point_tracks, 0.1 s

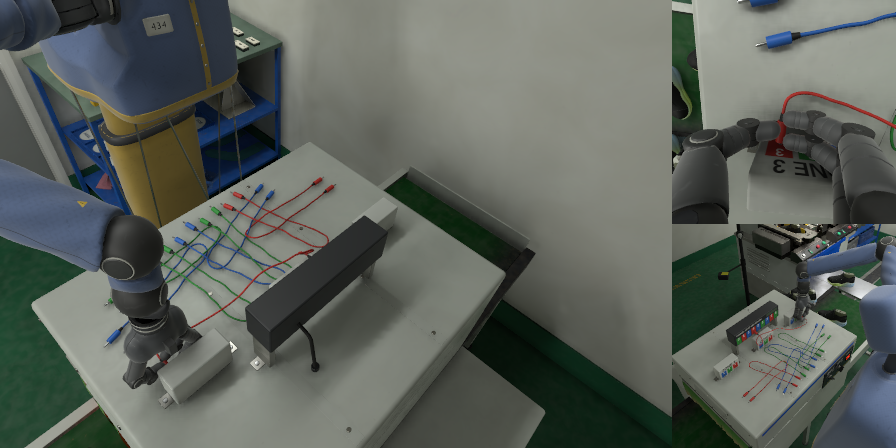R -329 274 878, -12 65 75, 62 -54 57, 2, tips 0 -16 159, 15 8 161, -15 10 160. Base. Camera 887, 9 -66 -74
0: (155.8, 334.9, 0.789)
1: (161.9, 367.6, 0.872)
2: (171.4, 359.5, 0.885)
3: (0.000, -0.016, 0.159)
4: (0.015, 0.008, 0.161)
5: (-0.015, 0.010, 0.160)
base: (0.000, 0.000, 0.000)

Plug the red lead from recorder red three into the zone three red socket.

0: (156.4, 335.7, 0.789)
1: (162.5, 367.5, 0.873)
2: (171.0, 360.2, 0.885)
3: (0.000, -0.009, 0.156)
4: (0.015, 0.002, 0.158)
5: (-0.015, 0.005, 0.157)
